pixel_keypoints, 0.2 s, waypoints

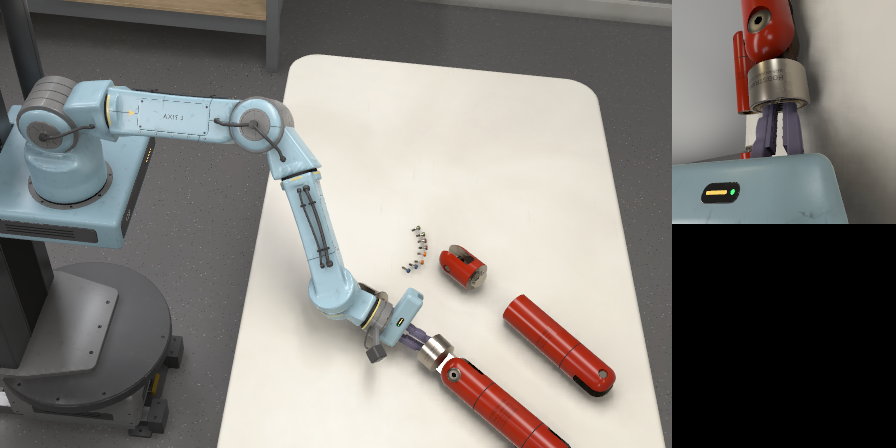R 163 222 1554, 85 52 4, -50 80 34, 7. Base. Camera 1317, 6 -67 -74

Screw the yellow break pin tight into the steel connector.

R531639503592677500587690500 B500500500
